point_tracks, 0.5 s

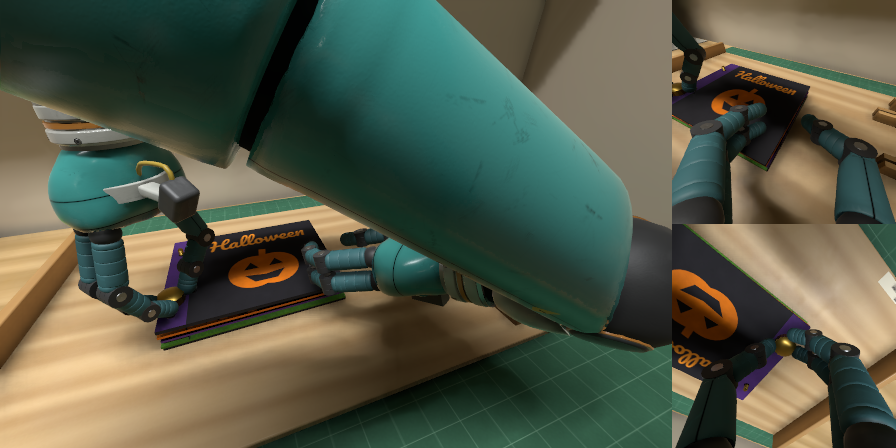R -164 67 272, 1 87 49, -47 44 -77, 13, tips 0 -17 145, 12 11 146, -12 15 146. L -1 29 330, -67 -1 74, 70 -35 62, 38, tips 0 28 146, 12 -27 147, -12 -28 147. Base. Head -19 30. Camera 246, 0 -87 -50
0: (122.2, 175.0, 0.213)
1: (184.3, 281.0, 0.284)
2: (153.2, 301.9, 0.259)
3: (0.000, -0.017, 0.145)
4: (0.012, 0.011, 0.146)
5: (-0.012, 0.015, 0.146)
10: (424.9, 257.6, 0.241)
11: (350.2, 238.1, 0.348)
12: (316.0, 257.6, 0.312)
13: (0.000, 0.028, 0.146)
14: (0.012, -0.027, 0.147)
15: (-0.012, -0.028, 0.147)
base: (0.000, 0.000, 0.000)
head: (-0.324, 0.525)

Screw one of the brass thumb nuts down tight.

0: (120.6, 173.3, 0.213)
1: (179.1, 287.3, 0.275)
2: (156.0, 292.6, 0.268)
3: (0.000, 0.008, 0.132)
4: (0.012, -0.007, 0.137)
5: (-0.012, -0.007, 0.136)
10: (424.0, 260.7, 0.242)
11: (350.3, 240.9, 0.350)
12: (316.1, 261.0, 0.313)
15: (-0.012, -0.027, 0.147)
